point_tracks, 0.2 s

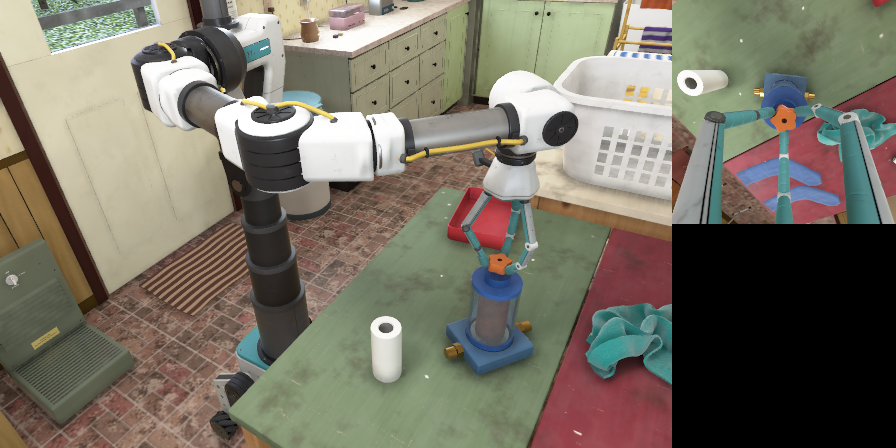R 290 66 855, 7 83 56, 99 -1 -11, 33, tips 0 -23 199, 21 12 199, -20 11 199. Camera 771, -7 -83 -56
0: (507.0, 202.5, 0.788)
1: (483.0, 260.1, 0.858)
2: (514.1, 259.9, 0.852)
3: (0.000, -0.023, 0.199)
4: (0.021, 0.012, 0.199)
5: (-0.020, 0.011, 0.199)

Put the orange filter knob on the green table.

0: (507.5, 190.4, 0.778)
1: (487.4, 249.6, 0.847)
2: (510.1, 249.5, 0.843)
3: (0.000, -0.004, 0.193)
4: (-0.005, -0.005, 0.188)
5: (0.004, -0.003, 0.190)
